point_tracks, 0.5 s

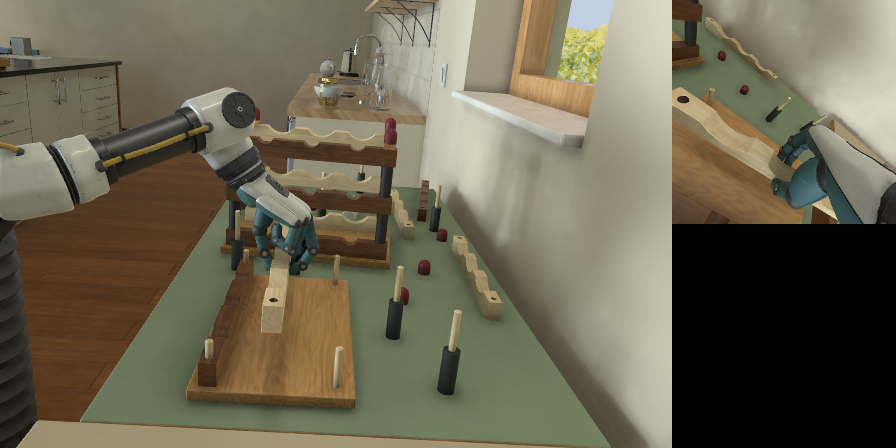R -81 58 805, -10 95 30, 100 9 4, 19, tips 15 30 124, 24 64 125, 7 65 124, -10 38 59, -22 41 52. Base. Camera 455, 7 -95 -32
0: (286.4, 183.9, 0.768)
1: (267.6, 260.6, 0.804)
2: (293.8, 262.9, 0.805)
3: (0.015, 0.030, 0.124)
4: (0.024, 0.064, 0.125)
5: (0.007, 0.065, 0.124)
6: (-0.010, 0.038, 0.059)
7: (-0.022, 0.041, 0.052)
base: (0.000, 0.000, 0.000)

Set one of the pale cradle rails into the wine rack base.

0: (286.2, 183.2, 0.768)
1: (272.4, 260.4, 0.805)
2: (288.9, 261.9, 0.805)
3: (0.016, 0.045, 0.120)
4: (0.022, 0.054, 0.122)
5: (0.006, 0.059, 0.122)
7: (-0.021, 0.041, 0.052)
base: (0.062, -0.026, -0.072)
